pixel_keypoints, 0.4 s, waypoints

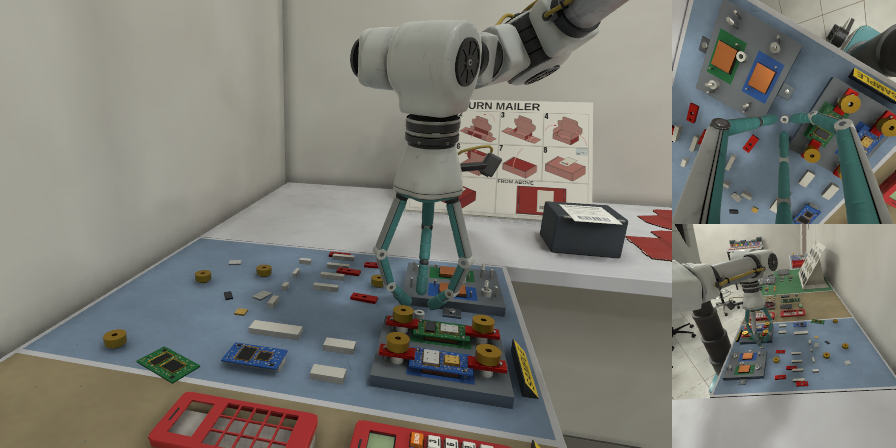R 111 94 588, 2 91 40, -25 40 -88, 24, tips 0 -18 200, 16 9 200, -16 9 200. Base. Camera 298, 2 -95 -30

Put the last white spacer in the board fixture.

R588506515583612516580644511t500500500i499500500m500500500
